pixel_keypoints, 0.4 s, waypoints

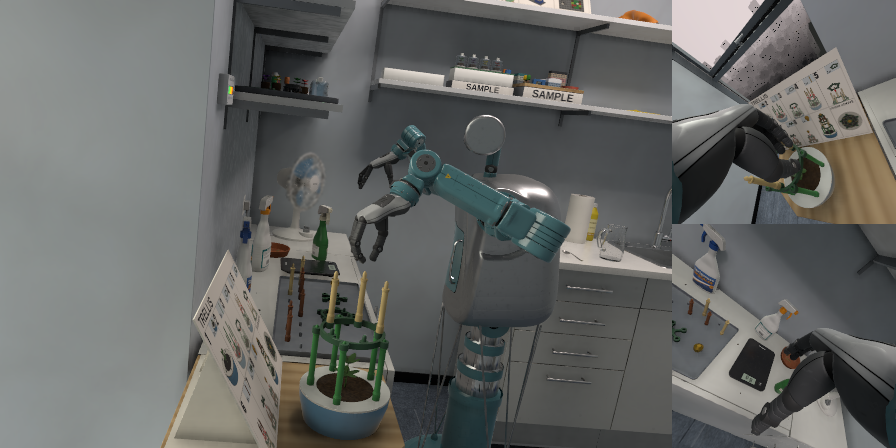R 148 -131 2009, -12 97 20, -99 -14 6, 96, tips 15 -12 123, 21 106 124, 4 106 125. L 65 66 1173, -15 97 17, 82 3 57, 21, tips 16 -29 124, 22 -65 125, 4 -65 126. Base. Camera 607, 12 -97 -20

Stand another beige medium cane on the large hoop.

R544396500 L514469618515543614497541621t500500500i500500500m500500500 B500500500
